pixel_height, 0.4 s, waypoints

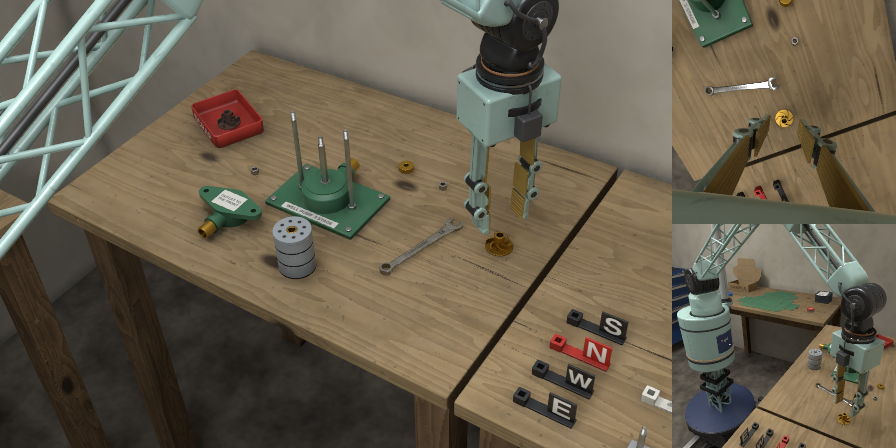R 179 918 1050, 0 100 0, 90 0 43, 56. Camera 997, -5 66 75, 100 8 0

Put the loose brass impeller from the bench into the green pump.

R499228039500504499474
